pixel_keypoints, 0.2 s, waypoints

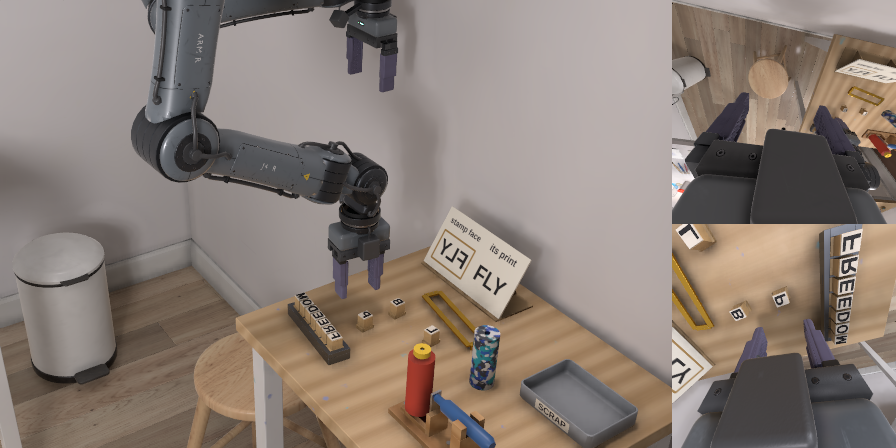R 38 105 1621, -1 86 51, -90 21 -38, 54. L 66 -283 1779, -1 86 51, 55 43 -71, 94. Base. Camera 1789, 1 -86 -51

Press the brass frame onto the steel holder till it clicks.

R557501500573582500536597500 L535187500 B500500500
